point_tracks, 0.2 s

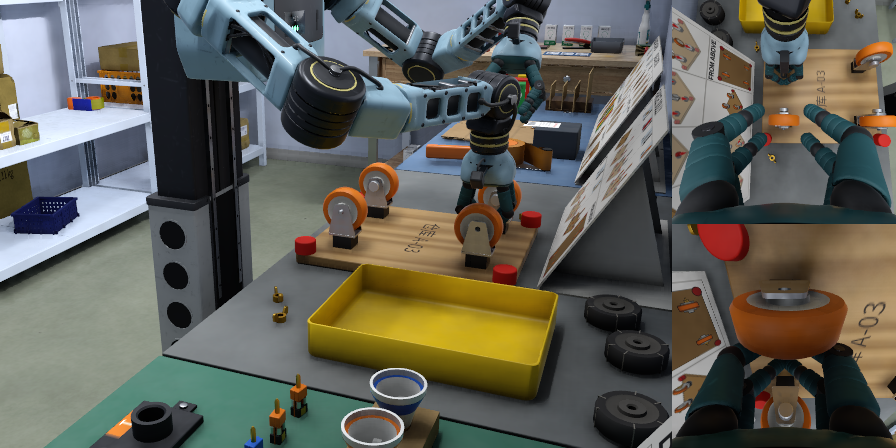R 248 2 1190, 6 90 44, -92 -12 37, 2, tips 18 -8 131, 19 10 132, -19 7 130, -19 -5 131. L 298 -197 1252, -20 96 -17, -92 -13 36, 40, tips 18 28 131, 19 -28 131, -19 -27 131, -19 28 131. Base. Camera 1316, -1 -94 -34
0: (487.7, 155.7, 1.138)
1: (492.0, 224.7, 1.186)
2: (478.7, 223.2, 1.194)
3: (0.018, -0.008, 0.131)
4: (0.019, 0.010, 0.132)
5: (-0.019, 0.007, 0.130)
6: (-0.019, -0.005, 0.131)
10: (517.7, 46.0, 1.273)
11: (489.6, 108.5, 1.263)
12: (524.4, 110.9, 1.241)
13: (0.018, 0.028, 0.131)
14: (0.019, -0.028, 0.131)
15: (-0.019, -0.027, 0.131)
16: (-0.019, 0.028, 0.131)
base: (0.000, 0.000, 0.000)

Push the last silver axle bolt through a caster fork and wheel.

0: (487.8, 154.0, 1.139)
1: (491.6, 222.9, 1.188)
2: (479.3, 221.5, 1.195)
3: (0.018, 0.000, 0.128)
4: (0.019, -0.003, 0.126)
5: (-0.019, -0.003, 0.126)
6: (-0.019, 0.006, 0.126)
10: (517.7, 46.0, 1.273)
11: (489.5, 108.5, 1.263)
12: (524.5, 111.0, 1.241)
15: (-0.019, -0.028, 0.131)
